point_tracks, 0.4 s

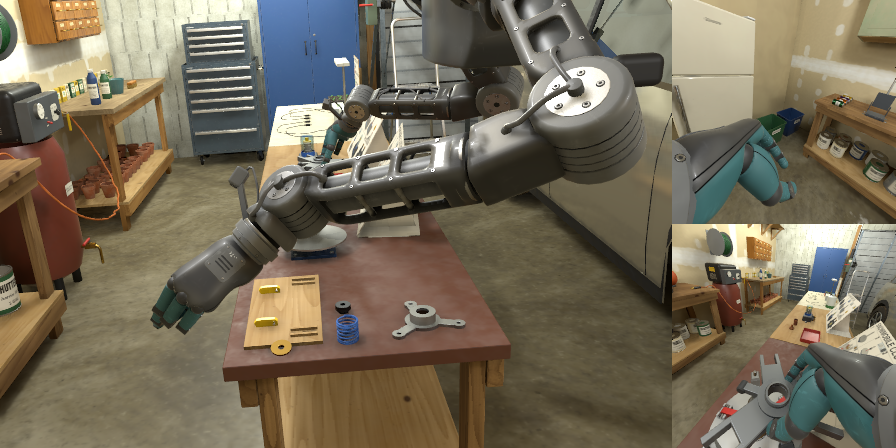R -36 -177 1754, -39 88 27, -9 -33 94, 37, tips 14 10 124, 14 80 125, 7 45 63, -10 43 55. L -216 118 820, -55 62 56, 46 -33 82, 11, tips 15 -28 124, 15 -65 126, 6 -43 74, -10 -41 66. Base. Camera 704, -6 -94 -34
0: (339.0, 120.1, 1.722)
1: (322.7, 162.2, 1.728)
2: (321.4, 157.4, 1.781)
3: (0.014, 0.010, 0.124)
4: (0.014, 0.080, 0.125)
5: (0.007, 0.045, 0.063)
6: (-0.010, 0.043, 0.055)
10: (210.1, 258.5, 0.753)
11: (177.9, 307.8, 0.833)
12: (161.7, 318.5, 0.807)
13: (0.015, -0.028, 0.124)
14: (0.015, -0.065, 0.126)
15: (0.006, -0.043, 0.074)
16: (-0.010, -0.041, 0.066)
base: (0.000, 0.000, 0.000)

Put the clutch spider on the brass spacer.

0: (324.6, 125.6, 1.725)
1: (309.5, 167.4, 1.739)
2: (308.8, 163.7, 1.779)
3: (0.016, 0.039, 0.119)
4: (0.017, 0.052, 0.119)
5: (0.007, 0.044, 0.063)
10: (209.6, 258.4, 0.754)
11: (177.4, 307.6, 0.834)
12: (161.3, 318.1, 0.808)
14: (0.016, -0.066, 0.126)
